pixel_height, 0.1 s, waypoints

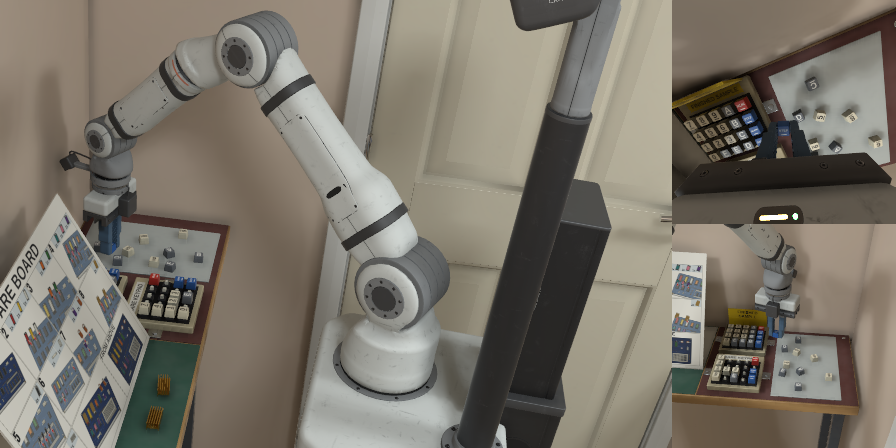R -297 919 1397, 0 100 0, 29 0 96, 17. Base. Camera 977, 7 51 86, 99 -13 0

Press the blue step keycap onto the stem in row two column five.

R141255062499481500483 B501500500
